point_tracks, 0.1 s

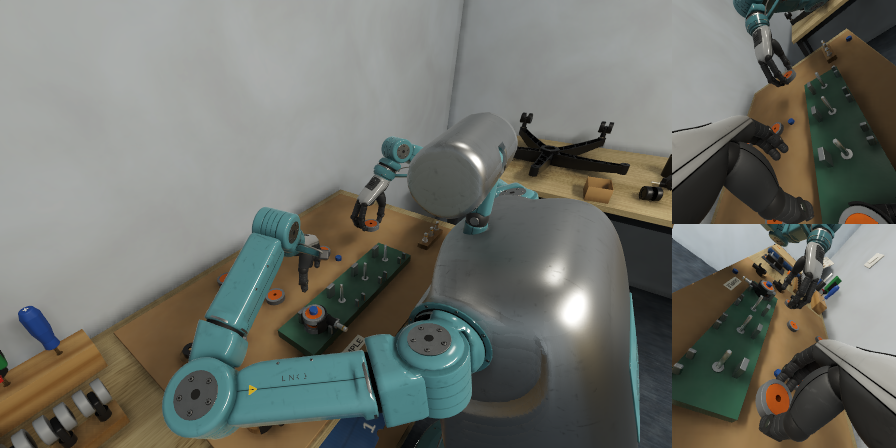R 101 -3 993, 4 85 53, -83 33 -45, 43, tips 15 15 124, 22 75 126, 4 73 125. L -61 117 791, 4 84 53, -20 53 -82, 68, tips 15 -6 125, 22 -88 125, 4 -88 126. Base. Camera 630, -4 -85 -53
0: (369.8, 184.9, 0.929)
1: (377.7, 218.3, 1.007)
2: (360.8, 225.4, 0.978)
3: (0.015, 0.015, 0.124)
4: (0.022, 0.075, 0.126)
5: (0.004, 0.073, 0.125)
10: (304.0, 230.4, 0.727)
11: (303.5, 285.9, 0.755)
12: (313.5, 261.4, 0.827)
13: (0.015, -0.006, 0.125)
14: (0.022, -0.088, 0.125)
15: (0.004, -0.088, 0.126)
base: (0.000, 0.000, 0.000)

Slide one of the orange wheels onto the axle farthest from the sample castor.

0: (379.4, 191.3, 0.885)
1: (384.7, 226.4, 0.961)
2: (372.2, 232.9, 0.936)
3: (0.015, 0.027, 0.123)
4: (0.021, 0.068, 0.125)
5: (0.004, 0.069, 0.125)
10: (281.4, 239.8, 0.709)
11: (281.7, 296.5, 0.736)
12: (293.4, 270.5, 0.809)
14: (0.022, -0.089, 0.126)
